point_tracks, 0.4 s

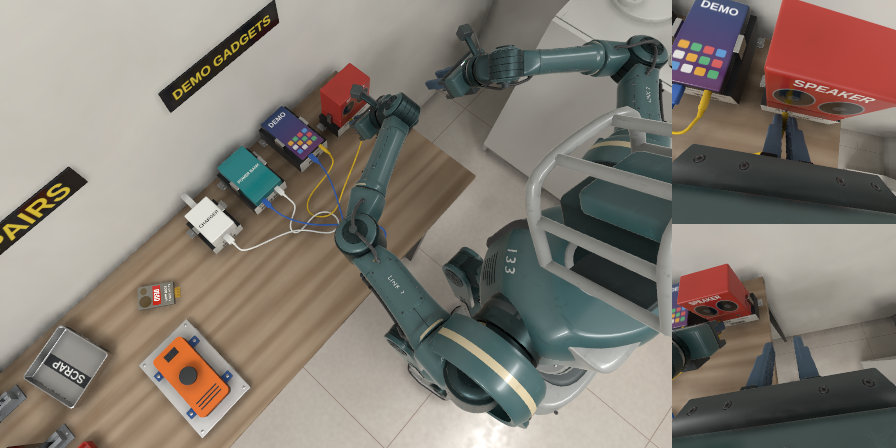R 237 -341 1072, -46 -14 88, 67 -70 24, 27. L 51 -259 1147, -42 -10 90, 68 -70 24, 8. Base. Camera 1053, -3 -34 -94
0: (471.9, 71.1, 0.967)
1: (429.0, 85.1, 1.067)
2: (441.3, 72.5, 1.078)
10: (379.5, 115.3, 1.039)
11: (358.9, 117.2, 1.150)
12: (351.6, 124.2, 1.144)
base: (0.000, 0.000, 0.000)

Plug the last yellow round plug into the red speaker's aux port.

0: (471.8, 71.0, 0.968)
1: (428.9, 85.0, 1.067)
2: (441.2, 72.5, 1.078)
10: (376.1, 112.9, 1.042)
11: (354.7, 115.7, 1.152)
12: (349.4, 120.7, 1.147)
